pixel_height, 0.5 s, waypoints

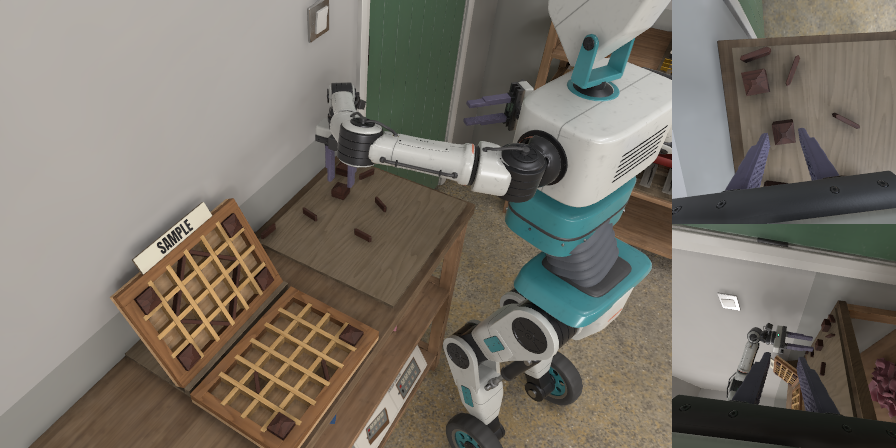R 368 875 1386, -97 0 -24, 0 100 0, 45. L 12 1004 1259, 0 100 -1, 89 0 -45, 49. Base. Camera 1070, 0 68 73, 100 0 0

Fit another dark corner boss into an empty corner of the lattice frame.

R470112195 L340185041500501500500 B500500500
